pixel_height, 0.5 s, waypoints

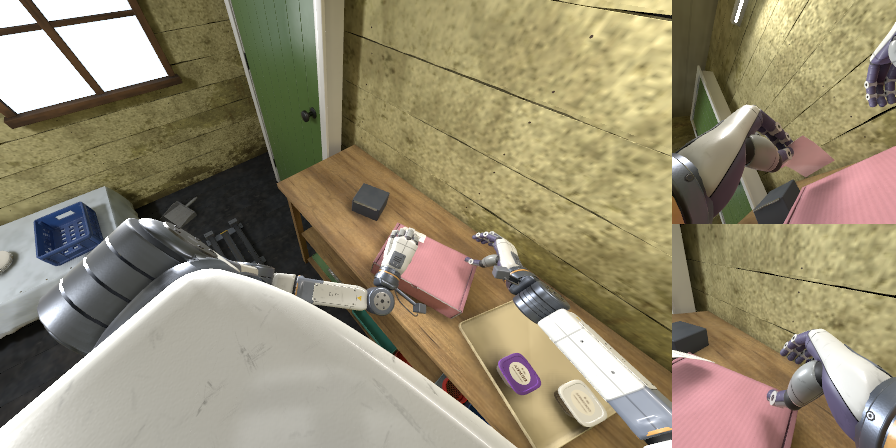R 424 604 338, -30 79 54, 46 -38 80, 59, tips 15 9 124, 21 83 125, 4 84 125, -12 84 122, -28 86 109. L 230 576 361, 45 41 80, -20 91 -36, 0, tips 15 -40 123, 21 -51 125, 5 -51 125, -12 -46 121, -27 -49 109. Base. Head 36 54. Camera 754, 0 81 58, 100 0 0

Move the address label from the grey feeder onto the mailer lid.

R473248149t500500500i500500500m500500500l500500500 L429258148494500504500t501492497i499505498m500503498r500500500l500500500 B500500500
